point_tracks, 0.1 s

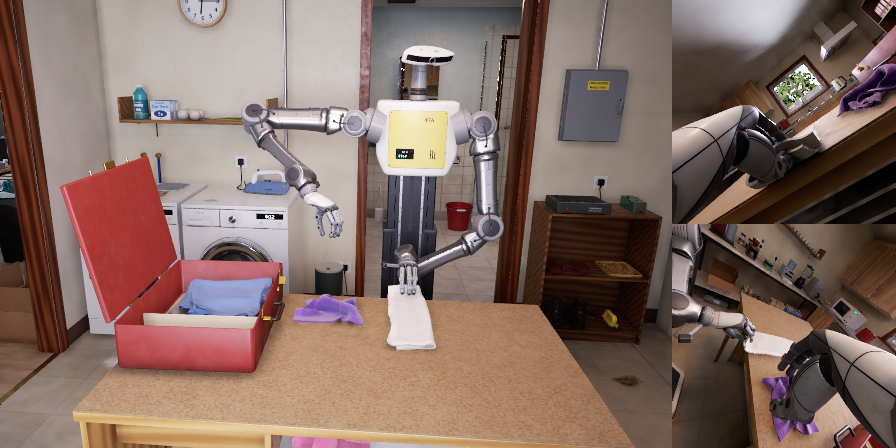R -23 30 1837, 10 98 17, 76 4 -65, 44, tips 14 21 134, 25 81 135, 6 81 135, -12 81 132. L 240 235 1821, -5 84 -54, 3 54 84, 0, tips 18 -48 132, 28 -63 136, 5 -63 136, -11 -57 132. Base. Camera 729, 1 -96 -27
0: (325.1, 197.4, 1.817)
1: (321.7, 231.0, 1.858)
2: (335.4, 231.9, 1.817)
3: (0.014, 0.021, 0.134)
4: (0.025, 0.081, 0.135)
5: (0.006, 0.081, 0.135)
6: (-0.012, 0.081, 0.132)
10: (403.7, 260.6, 1.885)
11: (404.2, 292.5, 1.829)
12: (404.7, 290.0, 1.812)
13: (0.018, -0.048, 0.132)
14: (0.028, -0.063, 0.136)
15: (0.005, -0.063, 0.136)
16: (-0.011, -0.057, 0.132)
base: (0.000, 0.000, 0.000)

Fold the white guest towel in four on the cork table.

0: (325.1, 197.4, 1.817)
1: (321.6, 231.0, 1.858)
2: (335.4, 232.0, 1.817)
6: (-0.012, 0.082, 0.132)
10: (403.6, 259.2, 1.891)
11: (404.0, 291.0, 1.835)
12: (404.5, 288.5, 1.818)
13: (0.022, -0.080, 0.113)
14: (0.021, -0.038, 0.124)
15: (0.006, -0.049, 0.129)
16: (-0.011, -0.056, 0.131)
